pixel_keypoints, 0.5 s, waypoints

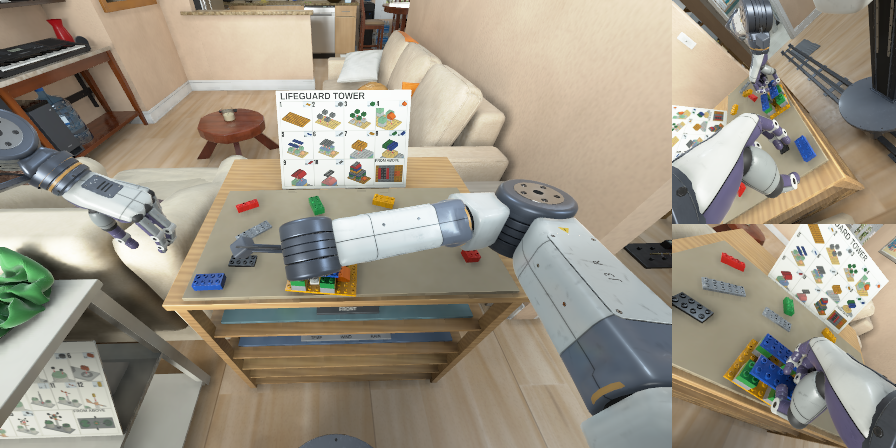R -38 95 529, 1 71 71, 6 -71 71, 8, tips 18 31 106, 18 63 108, 7 44 67, -10 41 60, -21 40 55. L -352 36 470, 0 71 70, -100 0 0, 43, tips 15 -18 124, 24 -76 126, 7 -76 125, -10 -40 66, -21 -40 59. Base. Head 0 45. Camera 520, 0 -71 -71

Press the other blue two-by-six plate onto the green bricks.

R472515519476578520478565511t500501499i501497498m500500501r500500501l500500500 L271450499298527499328527499t500501500i501500500m500500500r500500499l500500500 B500500500
